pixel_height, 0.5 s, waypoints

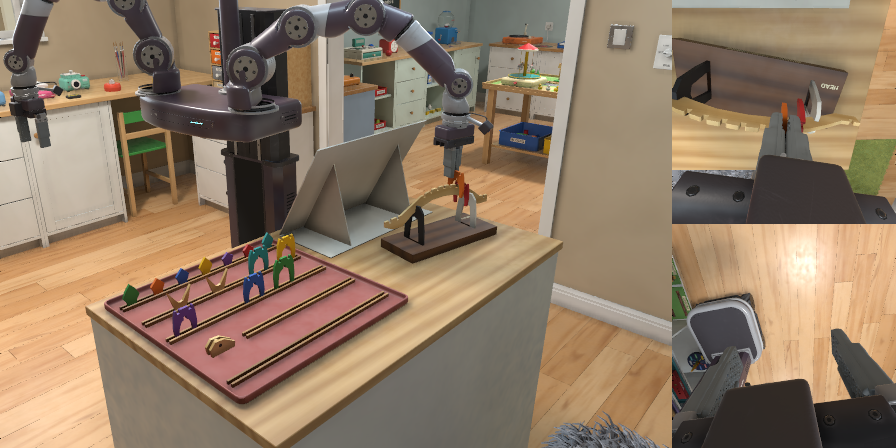R -867 451 1697, 0 100 0, -81 0 59, 94. L 294 477 1474, -1 100 0, 81 1 58, 6. Base. Camera 650, 0 39 92, 100 0 0

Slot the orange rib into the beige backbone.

R034139199 L450174165500500500494 B500500500
